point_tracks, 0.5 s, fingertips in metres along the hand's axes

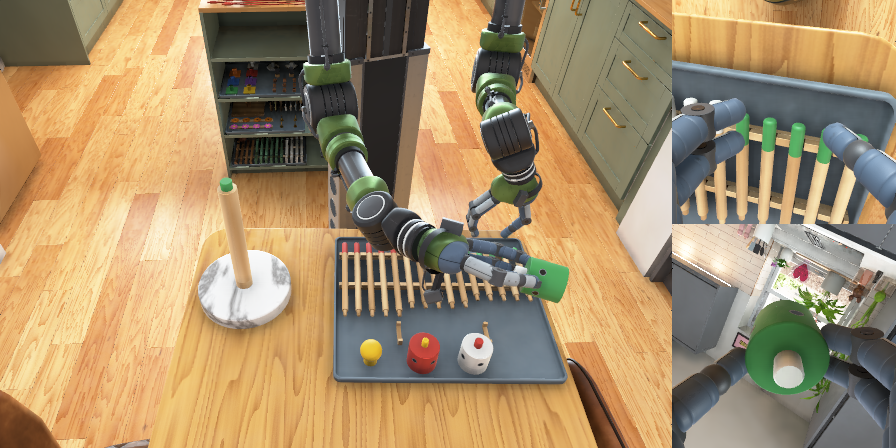R 266 71 721, 94 27 -19, 24 -19 95, 42, tips 0 -29 144, 12 31 146, -12 30 146. L 320 11 1071, -21 70 68, 98 16 14, 50, tips 0 34 145, 12 -33 147, -12 -33 147. Base. Camera 1762, 0 -72 -69
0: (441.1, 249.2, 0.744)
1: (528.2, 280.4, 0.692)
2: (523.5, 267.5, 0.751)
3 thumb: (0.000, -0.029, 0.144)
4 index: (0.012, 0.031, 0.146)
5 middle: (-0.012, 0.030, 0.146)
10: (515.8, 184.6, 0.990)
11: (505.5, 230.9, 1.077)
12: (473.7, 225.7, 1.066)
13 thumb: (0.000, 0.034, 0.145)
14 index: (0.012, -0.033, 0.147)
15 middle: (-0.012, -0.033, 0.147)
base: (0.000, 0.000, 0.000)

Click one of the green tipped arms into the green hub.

0: (441.2, 249.2, 0.744)
1: (527.7, 278.7, 0.699)
2: (524.1, 268.9, 0.744)
3 thumb: (0.000, 0.000, 0.132)
4 index: (0.012, 0.004, 0.138)
5 middle: (-0.012, 0.004, 0.138)
10: (513.3, 197.8, 0.998)
11: (503.3, 242.8, 1.085)
12: (471.7, 237.6, 1.074)
15 middle: (-0.012, -0.034, 0.147)
